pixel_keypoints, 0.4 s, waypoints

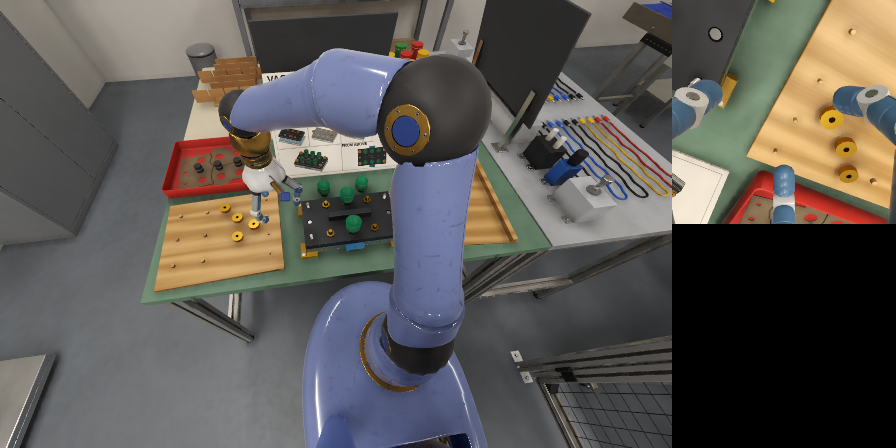R -156 -51 643, 1 54 84, -99 12 -7, 82, tips 0 -55 147, 40 23 147, -40 23 147. Base. Head -9 57. Camera 635, 0 -54 -84

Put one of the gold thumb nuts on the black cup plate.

R398429535423462549402490512t500517500i488494500m511494500 B500500500 E500499
